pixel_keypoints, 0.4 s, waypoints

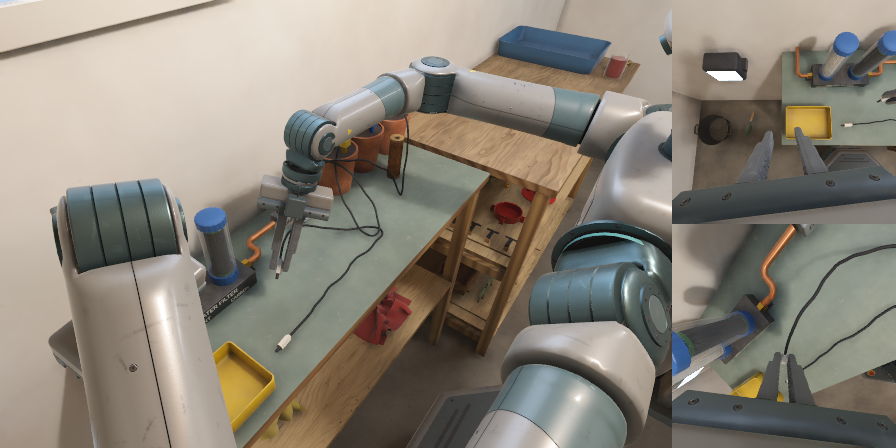R -109 75 821, -25 86 44, 96 19 19, 13. L -217 167 485, -27 62 74, 50 -56 66, 39. Base. Camera 691, 0 -76 -65

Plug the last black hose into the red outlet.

R462448505444514536453512540 L303645500 B500500500
